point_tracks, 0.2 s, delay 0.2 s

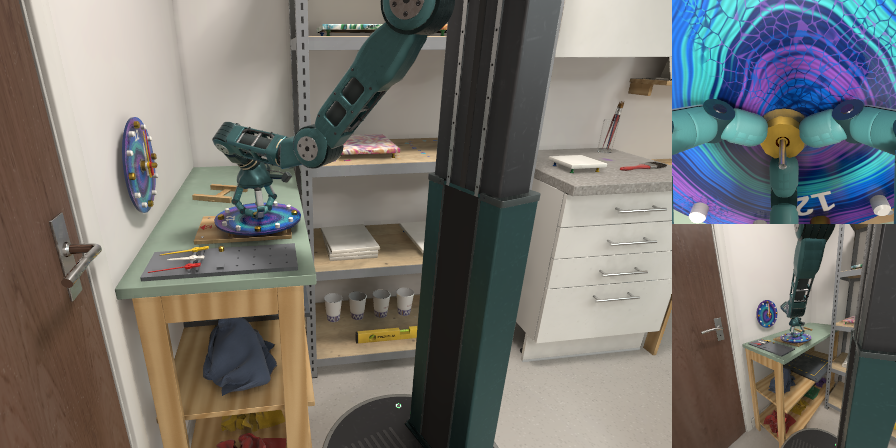R -222 -20 1210, 0 93 37, -63 29 -72, 22, tips 0 -20 136, 17 10 135, -15 9 136. Base. Camera 1330, 0 -93 -38
0: (253.3, 174.6, 1.165)
1: (261.9, 213.8, 1.225)
2: (250.6, 217.9, 1.195)
3: (0.000, -0.020, 0.136)
4: (0.017, 0.010, 0.135)
5: (-0.015, 0.009, 0.136)
base: (0.000, 0.000, 0.000)

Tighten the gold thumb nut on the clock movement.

0: (253.3, 174.8, 1.164)
1: (261.2, 215.2, 1.215)
2: (252.1, 216.9, 1.204)
3: (0.000, -0.017, 0.135)
4: (0.015, 0.008, 0.134)
5: (-0.012, 0.007, 0.134)
